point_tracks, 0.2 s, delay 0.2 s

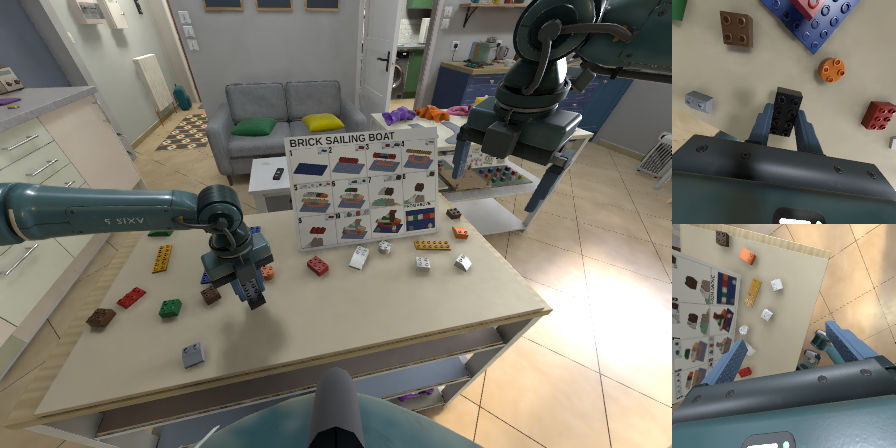R 252 -62 389, 17 66 73, 60 52 -61, 110. L -178 138 506, 1 77 64, 82 -37 44, 30. Base. Head 0 40. Camera 503, 0 -76 -64
0: (521.1, 109.3, 0.301)
1: (455.1, 169.0, 0.428)
2: (536.5, 203.2, 0.349)
10: (234.5, 248.6, 0.430)
11: (261.5, 283.1, 0.517)
12: (238.3, 294.9, 0.495)
base: (0.000, 0.000, 0.000)
head: (0.000, 0.700)

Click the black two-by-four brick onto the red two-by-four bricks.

0: (520.8, 109.3, 0.302)
1: (454.9, 169.0, 0.429)
2: (536.3, 203.2, 0.350)
10: (222.7, 207.7, 0.471)
11: (243.3, 249.4, 0.551)
12: (234.1, 252.0, 0.545)
head: (-0.001, 0.702)
